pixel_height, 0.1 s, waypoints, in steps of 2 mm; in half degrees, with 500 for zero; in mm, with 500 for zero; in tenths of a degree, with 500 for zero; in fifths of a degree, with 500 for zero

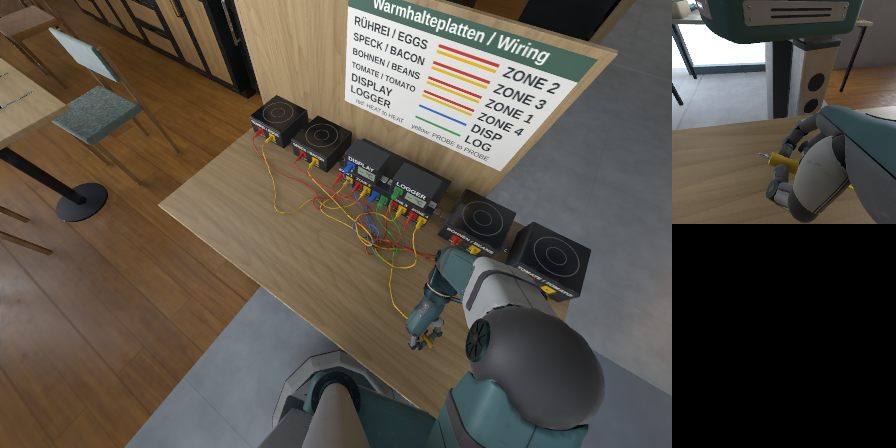R 237 725 38, 33 81 -49, -91 13 -40, 2, tips 18 35 106, 21 57 108, 6 46 62. Base. Head 108 62. Camera 1579, 0 88 47, 100 0 0

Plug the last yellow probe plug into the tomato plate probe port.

R427331445500515480498t502511495i500489493m500500500 B500500500 E499500
